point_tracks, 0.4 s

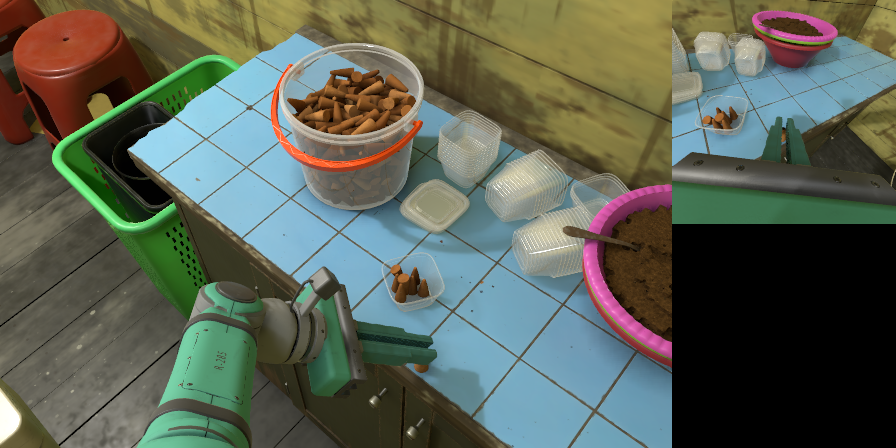R 111 162 812, 84 20 51, 19 77 -62, 8. Camera 793, -7 -61 -79
0: (343.6, 338.6, 0.751)
1: (418.5, 339.3, 0.820)
2: (424.4, 358.6, 0.803)

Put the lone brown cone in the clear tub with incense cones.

0: (343.4, 337.6, 0.749)
1: (419.0, 339.6, 0.817)
2: (424.2, 356.8, 0.802)
